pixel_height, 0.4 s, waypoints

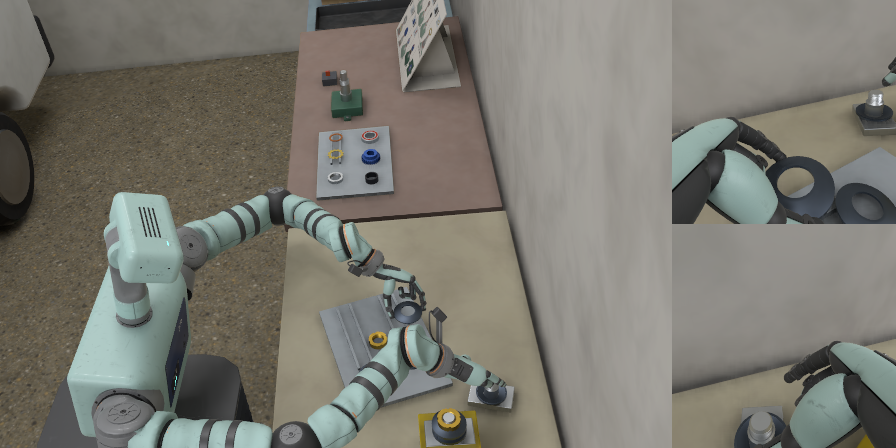R 146 1278 958, 37 77 52, 74 9 -67, 51, tips 12 -4 104, 13 82 105, 6 37 62. L 5 1294 1153, 13 82 -56, -98 2 -19, 39, tips 13 -5 105, 13 -75 105, 5 -37 53. Base. Camera 1383, -8 66 75, 99 12 0

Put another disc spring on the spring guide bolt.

R459363176545500524499t500500500i500500500m500500499 L454342099500491500485t501488500i501512500m500500501 B500500500
